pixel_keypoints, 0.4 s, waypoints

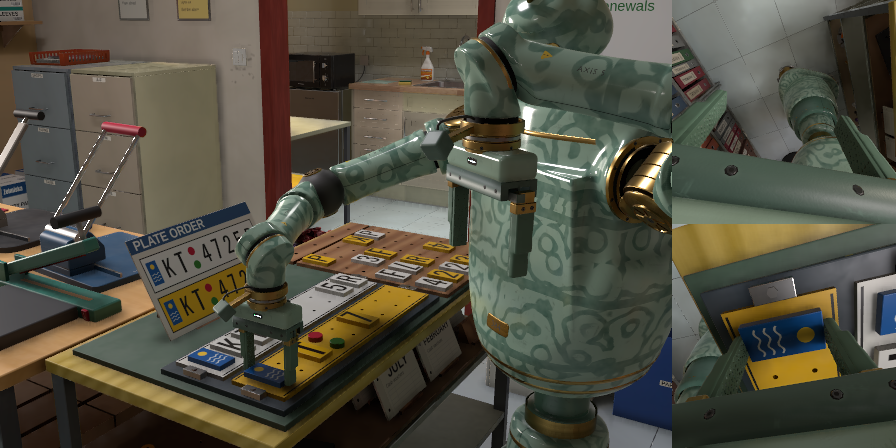R -110 243 1232, 1 96 27, -84 -14 53, 75. L 174 30 860, 1 96 28, -39 -26 89, 110. Base. Camera 629, -1 -96 -28

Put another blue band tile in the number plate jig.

R430626503454736505414716500 L653384500 B500500500
